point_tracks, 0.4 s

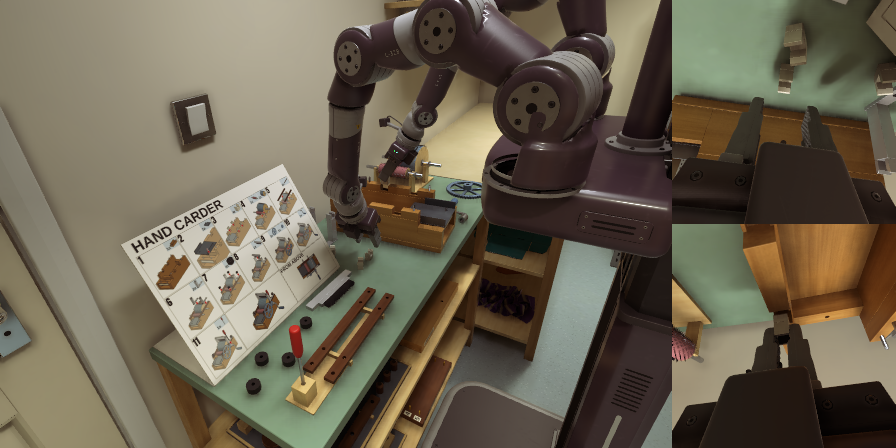R 149 -148 1151, -38 66 65, -49 45 -75, 13. L 83 38 993, 32 53 79, -85 -20 48, 42. Base. Camera 581, -7 -87 -48
0: (404.0, 142.6, 1.073)
1: (386.4, 172.3, 1.163)
2: (382.2, 176.1, 1.139)
10: (354.0, 212.6, 0.898)
11: (356.4, 235.1, 1.008)
12: (377.7, 240.3, 0.978)
base: (0.000, 0.000, 0.000)

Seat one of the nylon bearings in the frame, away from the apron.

0: (403.7, 145.2, 1.077)
1: (385.4, 175.3, 1.162)
2: (382.8, 177.7, 1.147)
